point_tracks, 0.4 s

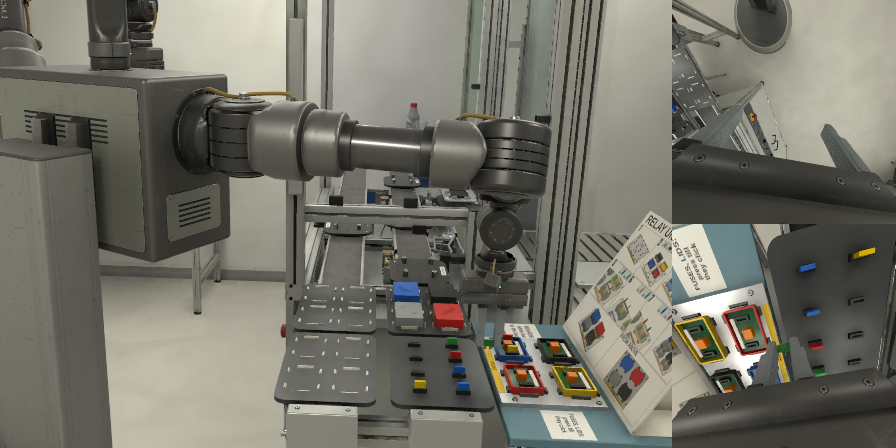R 269 203 1249, -3 97 26, -100 -4 4, 18. L -435 -270 1574, -2 96 26, -84 -16 51, 110. Base. Camera 598, 2 -96 -26
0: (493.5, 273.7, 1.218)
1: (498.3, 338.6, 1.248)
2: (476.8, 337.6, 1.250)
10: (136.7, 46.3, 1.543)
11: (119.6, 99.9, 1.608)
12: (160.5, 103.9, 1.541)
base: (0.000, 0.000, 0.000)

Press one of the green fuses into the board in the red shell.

0: (526.0, 281.7, 1.233)
1: (525.8, 345.4, 1.263)
2: (514.5, 344.9, 1.264)
10: (136.2, 46.3, 1.543)
11: (119.1, 99.9, 1.607)
12: (160.1, 103.9, 1.541)
